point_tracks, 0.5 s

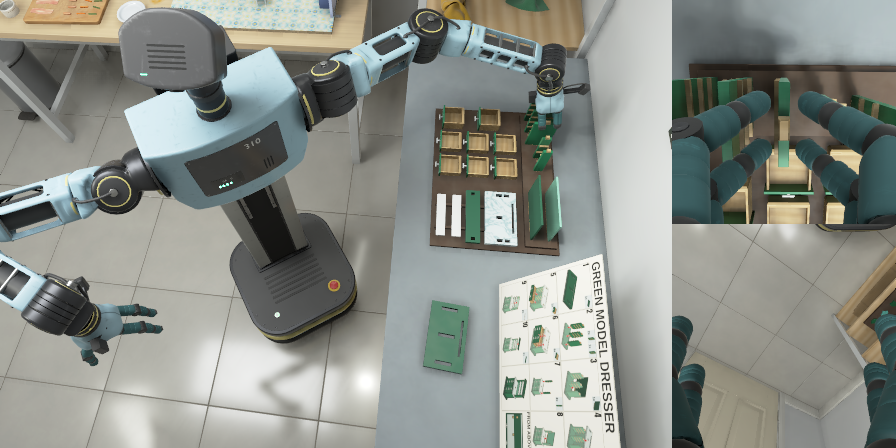R -415 219 952, 7 41 91, 89 -44 13, 112, tips 19 -66 131, 19 66 131, -19 66 131, -19 -66 131. L 576 -281 1327, 34 42 84, -12 91 -41, 16, tips 19 16 131, 19 -16 131, -19 -16 131, -19 16 131. Base. Camera 1261, -7 -41 -91
0: (88.4, 321.3, 0.843)
1: (88.9, 351.7, 0.943)
2: (152.9, 319.7, 0.960)
3: (0.019, -0.066, 0.131)
4: (0.019, 0.066, 0.131)
5: (-0.019, 0.066, 0.131)
6: (-0.019, -0.066, 0.131)
10: (548.6, 90.6, 1.226)
11: (548.0, 124.9, 1.319)
12: (547.2, 113.9, 1.334)
13: (0.019, 0.016, 0.131)
14: (0.019, -0.016, 0.131)
15: (-0.019, -0.016, 0.131)
16: (-0.019, 0.016, 0.131)
base: (0.000, 0.000, 0.000)

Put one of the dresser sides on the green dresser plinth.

0: (88.3, 321.3, 0.843)
1: (88.9, 351.7, 0.943)
2: (152.8, 319.7, 0.960)
10: (546.2, 95.1, 1.242)
11: (545.8, 128.7, 1.335)
12: (545.0, 117.7, 1.350)
13: (0.019, 0.017, 0.131)
14: (0.019, -0.017, 0.131)
15: (-0.019, -0.017, 0.131)
16: (-0.019, 0.017, 0.131)
